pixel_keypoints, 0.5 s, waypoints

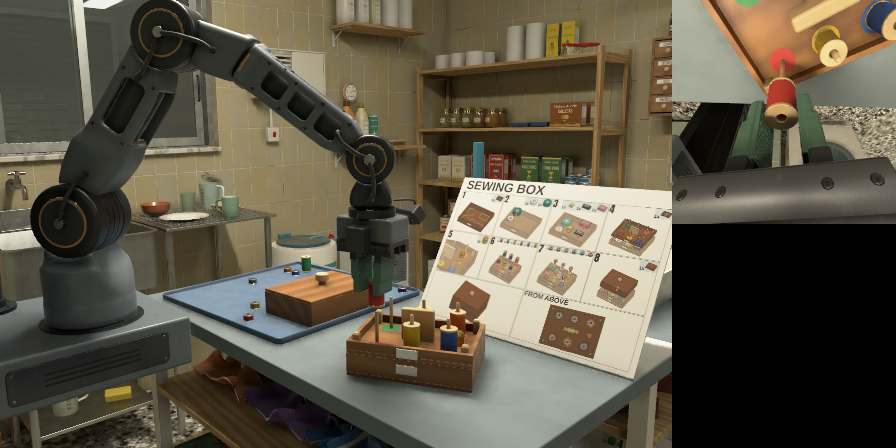R 55 90 877, 2 99 17, 80 8 -59, 25. Base. Camera 381, -2 -99 -17

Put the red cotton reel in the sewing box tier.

R535480502524594500547600503 B500500500
